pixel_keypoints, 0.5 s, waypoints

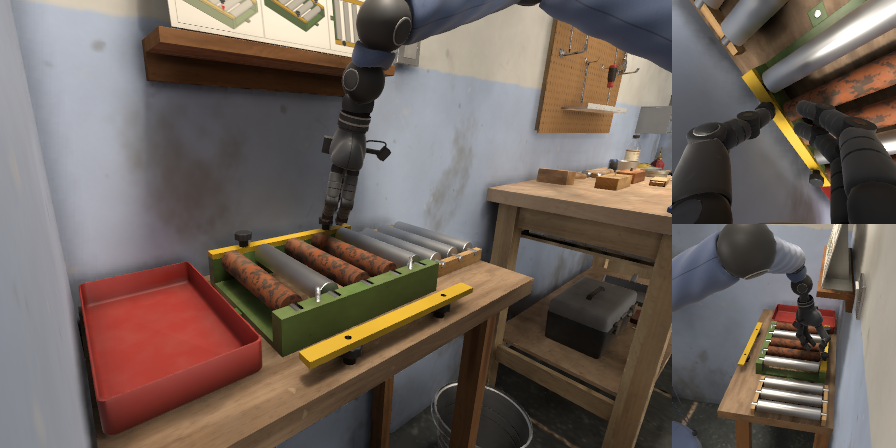R -5 -29 747, -21 86 47, 3 48 -88, 32, tips 0 -29 176, 15 25 177, -15 24 176. Base. Camera 298, 2 -96 -27

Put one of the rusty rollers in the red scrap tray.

R520405436520493415500499410t500497501i500506501m500506502 B500500500
